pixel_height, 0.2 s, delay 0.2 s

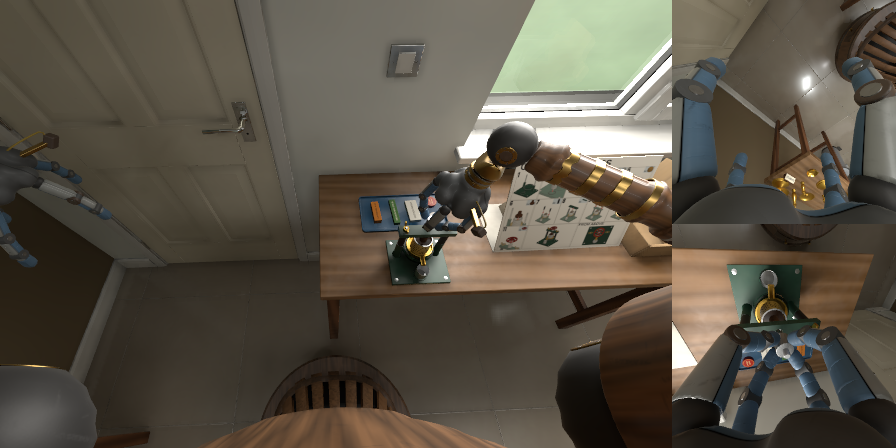R 259 648 424, -22 97 5, -71 -20 67, 22, tips 0 -21 178, 21 0 178, 0 21 178, -20 -1 179. L -631 539 364, 0 100 0, 100 0 5, 195, tips 0 110 179, 110 0 179, 0 -110 179, -110 0 179. Base. Camera 854, 0 84 54, 100 0 0

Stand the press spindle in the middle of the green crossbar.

R431221195501501500485t500510495i484500492m500485492r518501490 L052215316500500500500 B500500500
